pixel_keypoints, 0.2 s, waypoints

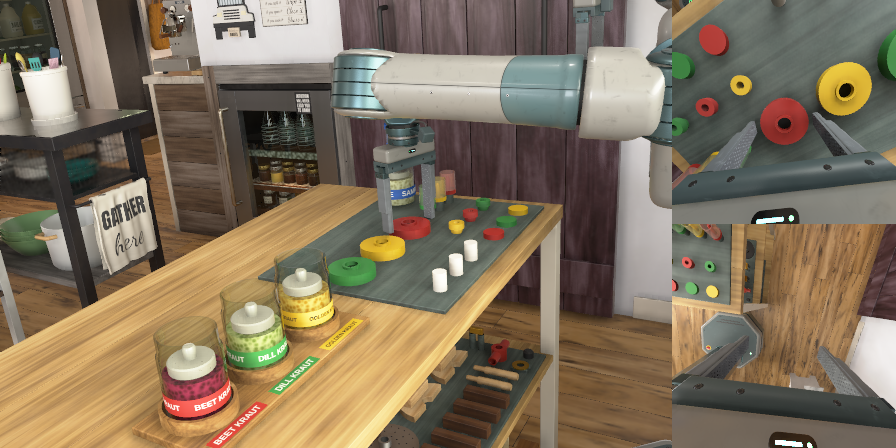R 587 -363 1592, 10 94 33, 53 -33 78, 128. L 154 -10 1452, 10 94 33, -81 27 -52, 104. Base. Camera 532, -10 -94 -34

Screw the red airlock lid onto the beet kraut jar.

R752185500743273500758258500 L568419503549512503593489503 B500500500
